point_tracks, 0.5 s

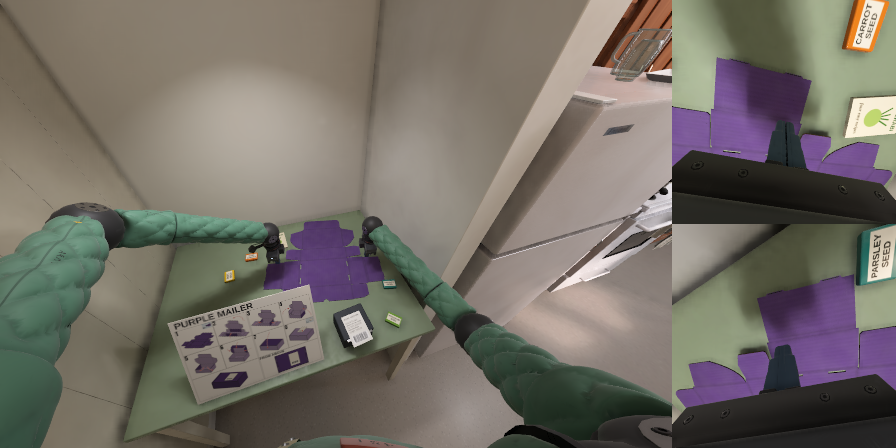R 150 148 1097, -1 66 75, 9 75 -66, 0. L -278 176 1067, -1 67 75, -9 -74 66, 0. Base. Head -5 41. Camera 914, 0 -74 -67
0: (368.8, 238.2, 1.006)
1: (365.3, 251.5, 1.103)
2: (366.0, 254.9, 1.090)
10: (271.6, 245.0, 0.977)
11: (276.8, 258.2, 1.074)
12: (276.5, 261.8, 1.060)
base: (0.000, 0.000, 0.000)
head: (-0.079, 0.720)

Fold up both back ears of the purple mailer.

0: (365.8, 230.4, 1.085)
1: (363.3, 245.7, 1.172)
2: (364.0, 248.6, 1.158)
10: (276.0, 236.6, 1.057)
11: (280.4, 251.2, 1.146)
12: (279.9, 255.0, 1.128)
